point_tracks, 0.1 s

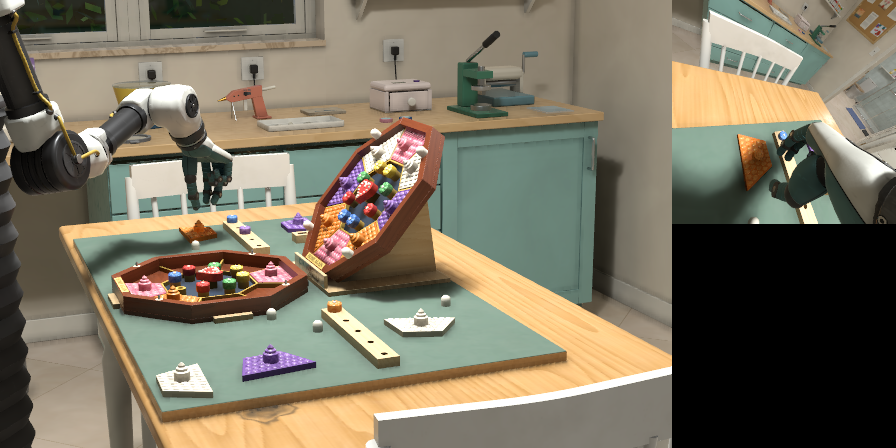R -255 -46 2149, 1 97 24, 42 -22 88, 35, tips 15 22 125, 24 72 126, 6 72 125, -10 40 66, -21 39 59. Base. Camera 1331, -2 -97 -24
0: (199.7, 137.1, 2.121)
1: (194.6, 201.9, 2.125)
2: (209.7, 196.1, 2.173)
3: (0.015, 0.022, 0.125)
4: (0.024, 0.072, 0.126)
5: (0.006, 0.072, 0.125)
6: (-0.010, 0.040, 0.066)
7: (-0.021, 0.039, 0.059)
base: (0.000, 0.000, 0.000)

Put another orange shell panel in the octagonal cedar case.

0: (194.2, 144.6, 2.155)
1: (187.6, 208.2, 2.161)
2: (206.2, 202.8, 2.205)
